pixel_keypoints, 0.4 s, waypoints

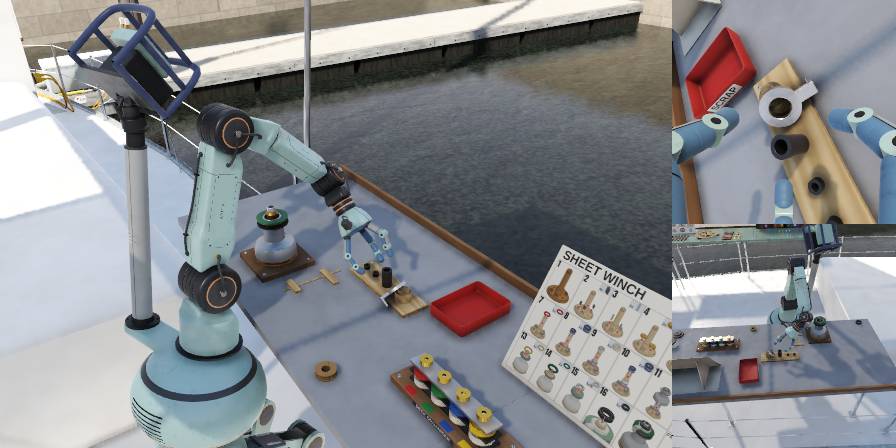R 107 94 1556, 52 85 -8, -59 43 69, 84, tips 0 -50 147, 43 25 147, -43 25 146. Base. Camera 941, -5 -87 -49

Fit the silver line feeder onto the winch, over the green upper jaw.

R533519496570562495546588485t500500500i500500500m500500500 B500500500
